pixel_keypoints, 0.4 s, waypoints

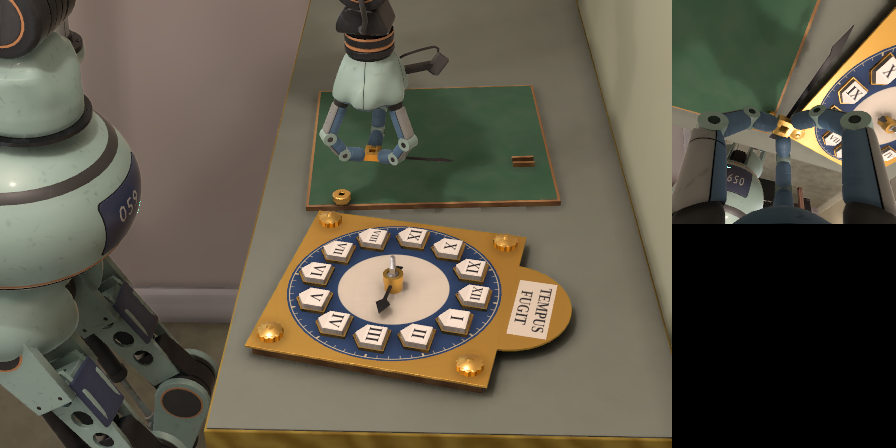R 47 -86 1329, 5 81 59, -21 58 -79, 19, tips 0 -17 131, 16 9 133, -16 8 133. Base. Camera 781, -5 -82 -57

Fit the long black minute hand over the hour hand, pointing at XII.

R549370391553495392549513399t500503499i488497493m512496493 B500500500
